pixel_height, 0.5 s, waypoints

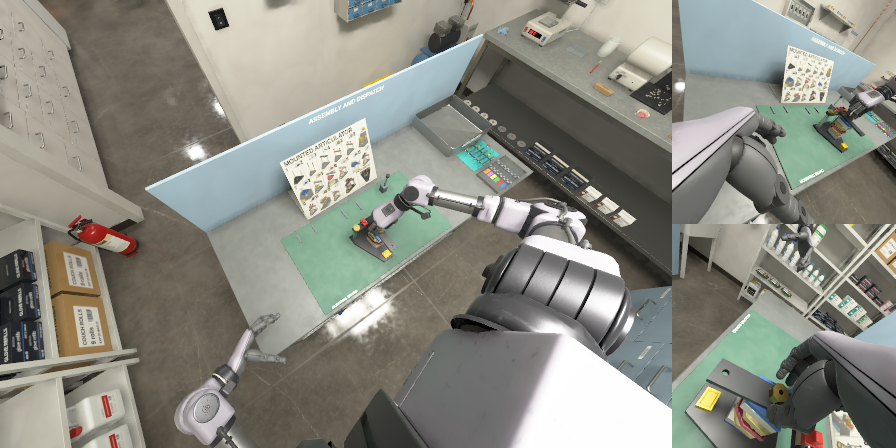R 174 795 331, -2 100 -1, -89 -2 -46, 34, tips 15 22 125, 23 71 126, 5 71 126, -11 40 66, -27 38 59. L -164 718 -36, 82 55 16, 32 -21 -92, 96, tips 15 12 123, 26 -105 124, 5 -106 125, -16 -106 122, -40 -102 103. Base. Head -48 66. Camera 962, 0 91 41, 100 0 0

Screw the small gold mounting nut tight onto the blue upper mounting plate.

R381228165498399500500t500500500i500500500m500501500r500500500l500500500 L277337244i500500500m500500500 B500500500
